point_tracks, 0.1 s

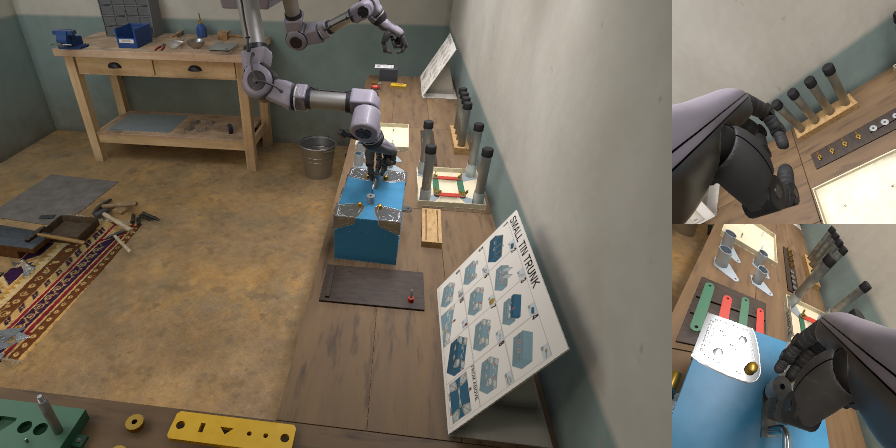R 123 -156 1418, 1 85 53, 54 -45 71, 29, tips 15 25 124, 22 69 125, 5 69 125, -11 40 66, -27 37 60. L 243 -707 1919, 5 84 54, -100 1 7, 7, tips 15 -31 108, 22 -62 109, 5 -43 74, -11 -40 66, -27 -38 59. Base. Camera 1623, 0 -84 -55
0: (376.6, 135.4, 1.355)
1: (371.2, 175.4, 1.401)
2: (378.7, 169.5, 1.436)
3: (0.015, 0.025, 0.124)
4: (0.022, 0.069, 0.125)
5: (0.005, 0.069, 0.125)
6: (-0.011, 0.040, 0.066)
7: (-0.027, 0.037, 0.060)
10: (393.9, 22.2, 1.854)
11: (390.1, 53.3, 1.920)
12: (396.6, 53.1, 1.918)
13: (0.015, -0.031, 0.108)
14: (0.022, -0.062, 0.109)
15: (0.005, -0.043, 0.074)
16: (-0.011, -0.040, 0.066)
17: (-0.027, -0.038, 0.059)
base: (0.000, 0.000, 0.000)

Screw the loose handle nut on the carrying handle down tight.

0: (376.6, 135.3, 1.354)
1: (374.7, 175.7, 1.398)
2: (375.0, 168.7, 1.439)
3: (0.015, 0.024, 0.124)
7: (-0.027, 0.037, 0.059)
10: (393.9, 22.2, 1.854)
11: (390.0, 53.3, 1.920)
12: (396.7, 53.0, 1.918)
14: (0.022, -0.063, 0.109)
15: (0.005, -0.044, 0.074)
16: (-0.011, -0.040, 0.065)
17: (-0.027, -0.038, 0.060)
